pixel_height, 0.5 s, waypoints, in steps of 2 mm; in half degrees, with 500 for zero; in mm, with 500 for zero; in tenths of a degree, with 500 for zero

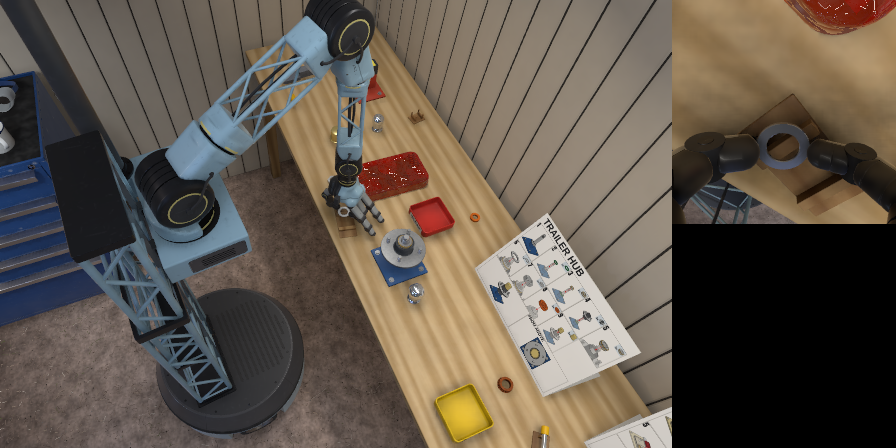R 70 1344 900, 0 100 0, 86 0 -52, 34, tips 0 -30 158, 30 125 157, 0 27 161, -30 124 157. Base. Camera 2212, 3 85 53, 100 -3 0

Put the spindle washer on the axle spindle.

R349200471500488500484t500503499i500487510m500494498r500486511 B500500500
